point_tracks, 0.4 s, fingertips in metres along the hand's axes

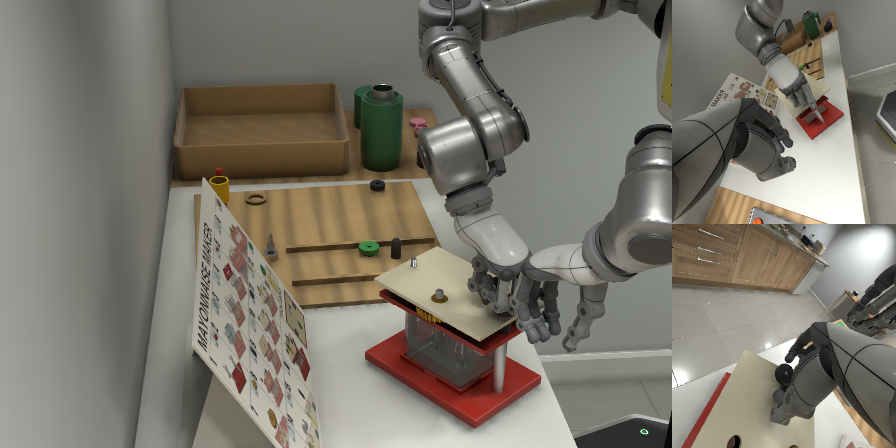R 229 119 1367, 0 88 48, 58 39 -72, 31, tips 15 20 122, 16 85 127, 7 47 80, -11 44 72. L 261 127 1162, 0 87 49, 60 39 -70, 14, tips 16 -35 134, 25 -66 135, 6 -66 135, -11 -66 131. Base. Camera 925, 0 -87 -49
0: (509.4, 233.6, 1.309)
1: (489.5, 301.5, 1.385)
2: (515.2, 318.4, 1.349)
3 thumb: (0.015, 0.020, 0.122)
4 index: (0.016, 0.085, 0.127)
5 middle: (0.007, 0.047, 0.080)
6 ring: (-0.011, 0.044, 0.072)
10: (571.3, 242.9, 1.104)
11: (570.2, 338.8, 1.150)
12: (548.1, 325.1, 1.174)
13 thumb: (0.016, -0.035, 0.134)
14 index: (0.025, -0.066, 0.135)
15 middle: (0.006, -0.066, 0.135)
16 ring: (-0.011, -0.066, 0.131)
base: (0.000, 0.000, 0.000)

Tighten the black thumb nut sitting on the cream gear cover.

0: (509.4, 233.5, 1.310)
1: (490.7, 302.4, 1.384)
2: (514.1, 317.6, 1.351)
3 thumb: (0.015, 0.021, 0.122)
4 index: (0.016, 0.078, 0.123)
5 middle: (0.007, 0.047, 0.081)
10: (571.4, 242.7, 1.104)
11: (570.3, 338.7, 1.150)
12: (548.1, 325.0, 1.174)
13 thumb: (0.016, -0.036, 0.134)
